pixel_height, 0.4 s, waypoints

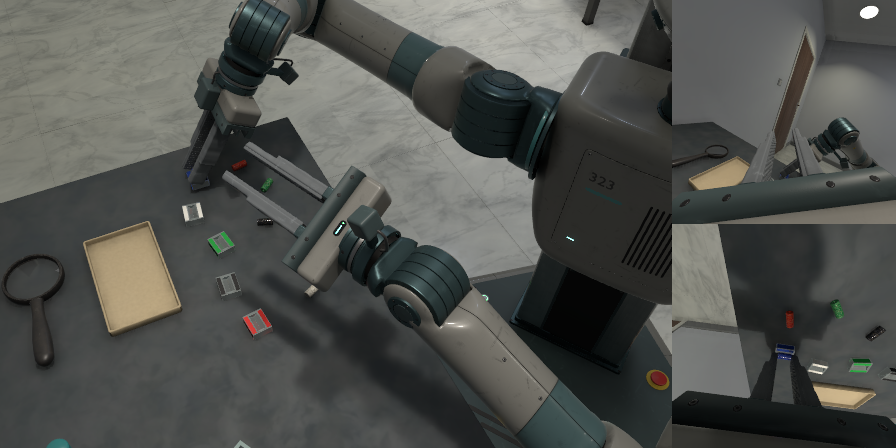R -220 777 761, -46 87 -20, 40 0 -92, 23. L -103 574 565, -77 -3 64, 59 -44 68, 31. Camera 806, 0 77 64, 100 0 0

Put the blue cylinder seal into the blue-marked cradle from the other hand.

R194165034500500500516 L245167231500500500500
